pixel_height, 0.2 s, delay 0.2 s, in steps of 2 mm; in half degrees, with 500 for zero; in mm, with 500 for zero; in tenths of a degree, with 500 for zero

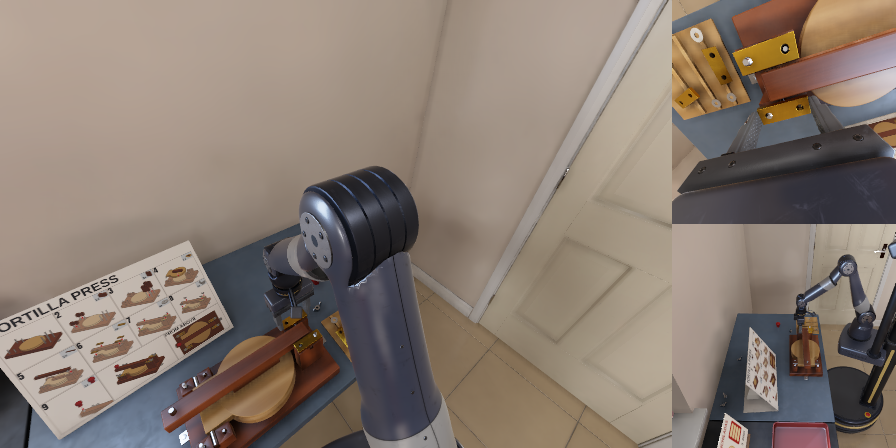R -112 627 405, 0 100 0, -79 0 -61, 69. Base. Camera 1566, 0 61 79, 100 0 0

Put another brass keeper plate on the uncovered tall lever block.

R293317466500500500490 B500500500
